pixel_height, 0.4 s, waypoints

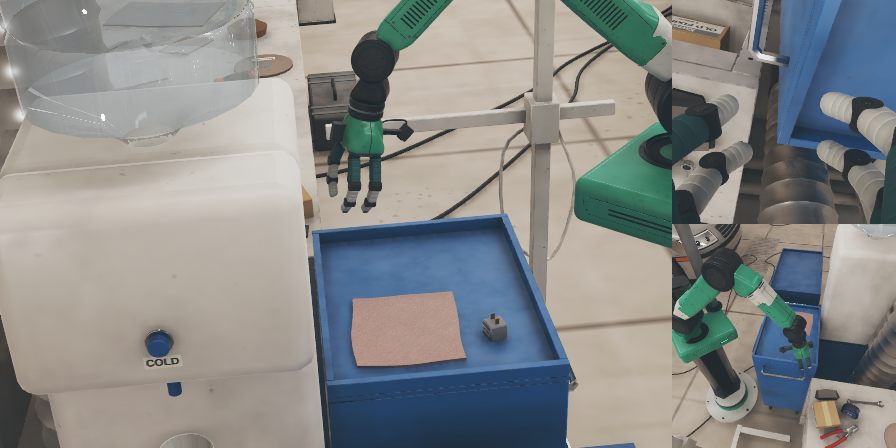R -34 895 1694, -22 97 -8, 32 0 -95, 52, tips 18 -36 146, 18 31 146, -18 31 146, -18 -31 146. Camera 970, -3 49 87, 100 6 0

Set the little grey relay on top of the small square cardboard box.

R401226084500499500494t500505500i500500500m500500500r500500500
